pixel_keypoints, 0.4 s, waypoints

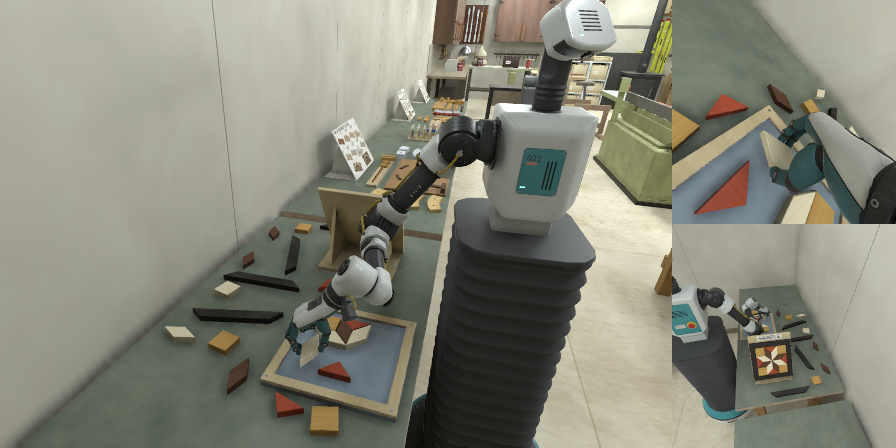R -63 296 956, -1 90 43, -100 -1 -2, 36, tips 15 22 124, 23 72 126, 7 73 125, -10 42 56, -22 42 51. Base. Camera 745, 1 -90 -43

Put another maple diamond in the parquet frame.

R482618500491679497474677503t501513497i499492499m500493498r500500500l501499501 B500500500
